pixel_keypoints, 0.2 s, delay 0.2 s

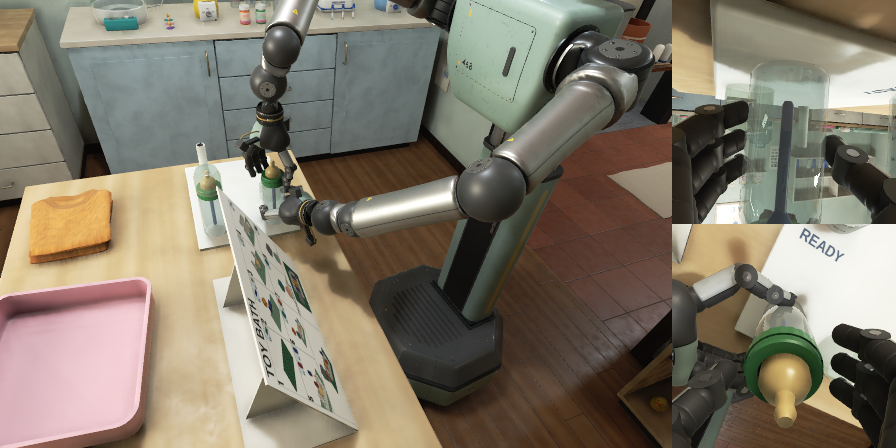R -155 -121 1033, -7 74 67, -80 -44 41, 70, tips 0 -45 145, 23 43 146, 0 43 146, -23 42 146. L -154 -52 1089, -60 -17 79, -77 39 -50, 53, tips 0 36 144, 23 -32 147, 0 -34 147, -23 -33 147. Base. Camera 1569, 6 -74 -67

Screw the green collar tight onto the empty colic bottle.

R434359499450427516423422483t500512500i500487500m500487500r500487500 L464478500430474503449463497t500464487i500520495m500521495r500521495 B500500500
